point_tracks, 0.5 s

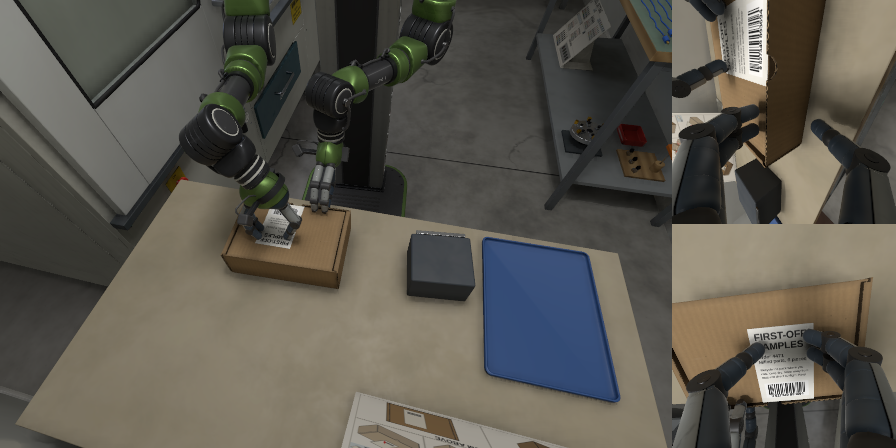R -130 16 702, 0 66 75, -98 -16 14, 44, tips 0 -30 146, 12 29 147, -12 33 148. L -28 -45 776, -13 98 15, 18 -13 98, 57, tips 0 39 146, 12 -35 147, -12 -35 146. Base. Camera 1472, -4 -58 -82
0: (262.6, 188.2, 0.612)
1: (286.9, 233.3, 0.698)
2: (257.5, 228.2, 0.707)
3: (0.000, -0.030, 0.146)
4: (0.012, 0.029, 0.147)
5: (-0.012, 0.033, 0.148)
10: (329.2, 150.1, 0.758)
11: (326.0, 202.1, 0.814)
12: (318.8, 204.6, 0.739)
13: (0.000, 0.039, 0.146)
14: (0.012, -0.035, 0.147)
15: (-0.012, -0.035, 0.146)
base: (0.000, 0.000, 0.000)

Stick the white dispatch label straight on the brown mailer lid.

0: (266.4, 178.6, 0.622)
1: (290.8, 220.7, 0.714)
2: (262.6, 216.0, 0.723)
3: (0.000, -0.031, 0.146)
5: (-0.012, 0.029, 0.147)
10: (344.5, 118.9, 0.751)
11: (340.4, 173.4, 0.808)
12: (334.4, 173.0, 0.731)
13: (0.000, 0.040, 0.145)
14: (0.012, -0.037, 0.147)
15: (-0.012, -0.037, 0.146)
